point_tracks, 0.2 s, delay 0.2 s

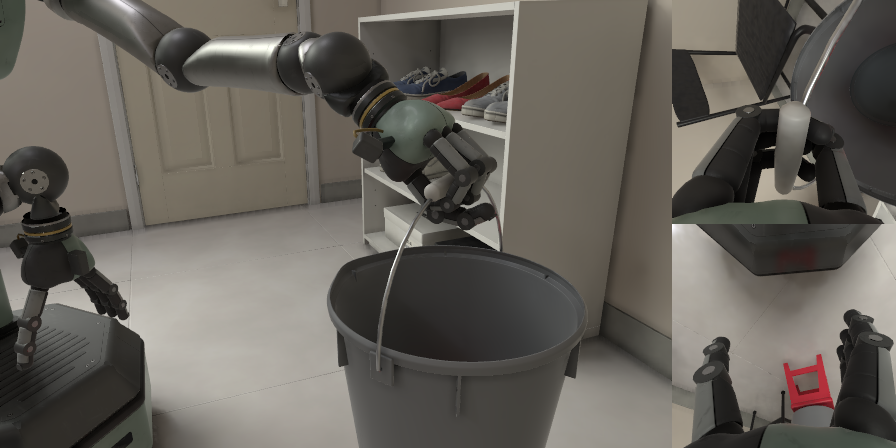R -386 156 781, 3 94 34, 44 -32 84, 126, tips 0 -75 145, 23 74 147, 0 74 147, -23 74 147. L 153 -10 545, 65 72 -26, -45 63 63, 0, tips 0 -1 137, 23 23 93, 0 16 102, -23 23 93. Camera 814, -4 -94 -34
0: (53.5, 253.8, 0.740)
1: (24.8, 355.7, 0.719)
2: (110.4, 306.9, 0.842)
3: (0.000, -0.075, 0.145)
4: (0.023, 0.074, 0.147)
5: (0.000, 0.074, 0.147)
6: (-0.023, 0.074, 0.147)
10: (404.6, 133.8, 0.576)
11: (478.7, 219.2, 0.551)
12: (490.9, 206.5, 0.539)
13: (0.000, -0.001, 0.137)
14: (0.023, 0.023, 0.093)
15: (0.000, 0.016, 0.102)
16: (-0.023, 0.023, 0.093)

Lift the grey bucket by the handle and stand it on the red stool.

0: (53.4, 253.6, 0.740)
1: (24.6, 355.5, 0.719)
2: (110.3, 306.8, 0.842)
10: (405.3, 142.5, 0.579)
11: (477.3, 229.0, 0.556)
12: (489.7, 217.0, 0.543)
13: (0.000, -0.006, 0.134)
14: (0.023, 0.022, 0.092)
15: (0.000, 0.021, 0.098)
16: (-0.023, 0.022, 0.093)
